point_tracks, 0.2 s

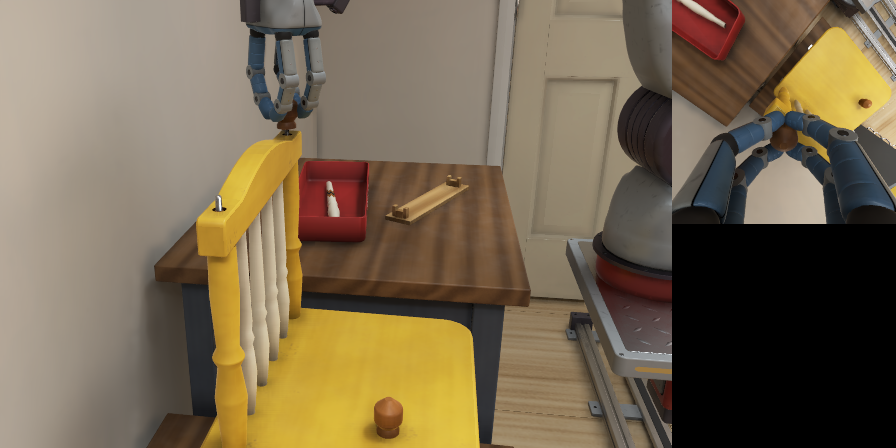R -62 -143 849, 0 93 36, 57 29 -77, 0, tips 19 -6 145, 18 8 146, -18 8 145, -18 -8 145. Base. Camera 1191, 0 -93 -36
0: (282.2, 4.1, 0.806)
1: (280.6, 105.2, 0.856)
2: (289.0, 107.9, 0.841)
3: (0.019, -0.006, 0.145)
4: (0.018, 0.008, 0.146)
5: (-0.018, 0.008, 0.145)
6: (-0.018, -0.008, 0.145)
base: (0.000, 0.000, 0.000)

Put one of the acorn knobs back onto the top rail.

0: (282.0, 5.7, 0.807)
1: (280.6, 106.6, 0.857)
2: (288.4, 109.4, 0.842)
3: (0.018, 0.000, 0.142)
4: (0.018, -0.002, 0.141)
5: (-0.018, -0.001, 0.141)
6: (-0.018, 0.002, 0.140)
